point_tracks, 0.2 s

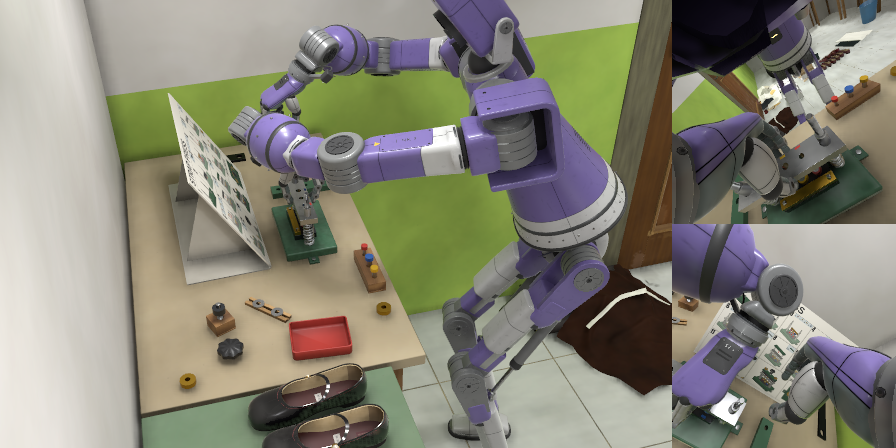R -129 -215 1871, 3 80 60, -97 17 -17, 24, tips 15 20 125, 15 74 126, 6 43 74, -10 40 66. L -81 -62 1859, 2 81 59, -97 16 -19, 34, tips 15 -22 124, 24 -71 125, 6 -72 125, -10 -43 56. Base. Camera 1155, -3 -80 -59
0: (276.0, 84.6, 1.800)
1: (289.1, 129.7, 1.875)
2: (270.6, 132.4, 1.868)
3: (0.015, 0.020, 0.125)
4: (0.015, 0.074, 0.126)
5: (0.006, 0.043, 0.074)
6: (-0.010, 0.040, 0.066)
10: (297.8, 152.0, 1.788)
11: (288.8, 198.2, 1.854)
12: (311.7, 194.6, 1.864)
13: (0.015, -0.022, 0.124)
14: (0.024, -0.071, 0.125)
15: (0.006, -0.072, 0.125)
16: (-0.010, -0.043, 0.056)
base: (0.000, 0.000, 0.000)

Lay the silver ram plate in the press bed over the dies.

0: (276.1, 84.7, 1.800)
1: (289.2, 129.8, 1.875)
2: (270.7, 132.5, 1.868)
3: (0.016, 0.019, 0.124)
5: (0.006, 0.043, 0.075)
10: (298.2, 153.6, 1.790)
11: (292.2, 199.1, 1.857)
12: (308.9, 196.5, 1.865)
13: (0.017, -0.047, 0.117)
14: (0.022, -0.059, 0.122)
15: (0.006, -0.059, 0.121)
